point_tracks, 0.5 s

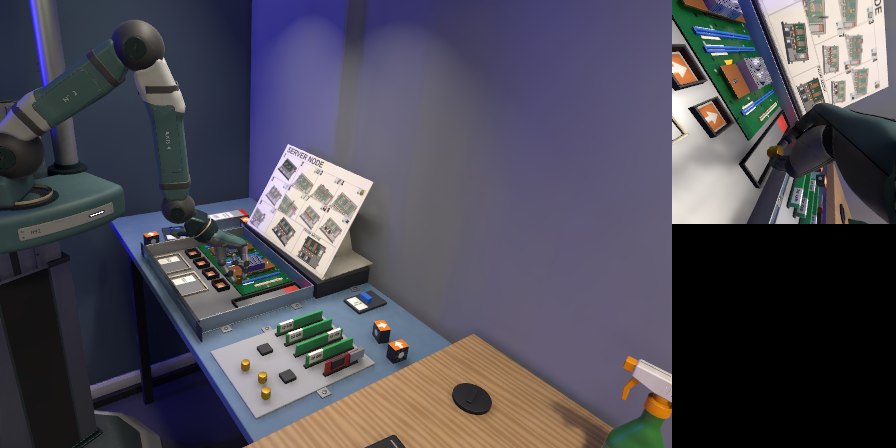R -254 136 1181, 21 97 12, 75 -23 62, 4, tips 16 34 124, 16 62 125, 6 45 62. Base. Camera 1548, 9 -91 -40
0: (226.3, 230.7, 1.167)
1: (233.1, 277.0, 1.174)
2: (241.2, 274.2, 1.188)
3: (0.016, 0.034, 0.124)
4: (0.016, 0.062, 0.125)
5: (0.006, 0.045, 0.062)
base: (0.000, 0.000, 0.000)

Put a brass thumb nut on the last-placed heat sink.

0: (221.1, 216.5, 1.262)
1: (231.9, 258.1, 1.278)
2: (237.2, 255.4, 1.293)
3: (0.016, 0.046, 0.120)
4: (0.017, 0.051, 0.121)
